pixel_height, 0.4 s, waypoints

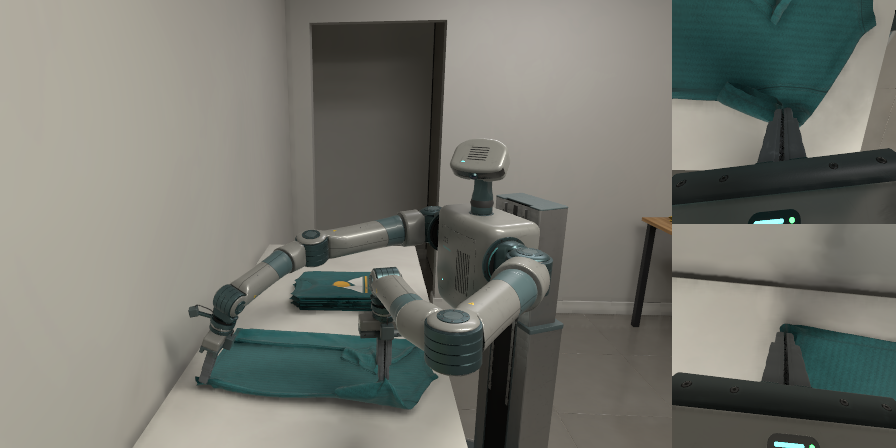R -383 783 1211, -35 93 5, 14 0 99, 3. L 116 716 1114, -1 100 0, 100 1 8, 3. Base. Camera 819, 0 27 96, 100 1 0

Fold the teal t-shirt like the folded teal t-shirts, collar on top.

R205365060500500500501 L380348164500492499499 B500500500
